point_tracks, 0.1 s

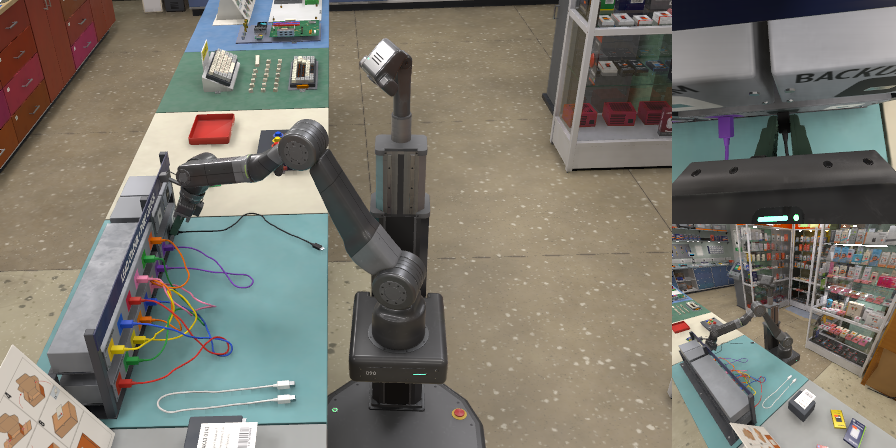R -467 13 2144, -46 75 48, 0 -54 84, 15. Base. Camera 1228, -3 -84 -54
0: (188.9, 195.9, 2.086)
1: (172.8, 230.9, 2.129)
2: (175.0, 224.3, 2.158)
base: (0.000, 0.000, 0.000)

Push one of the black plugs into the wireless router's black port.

0: (188.6, 196.0, 2.085)
1: (172.2, 232.3, 2.123)
2: (175.2, 223.3, 2.163)
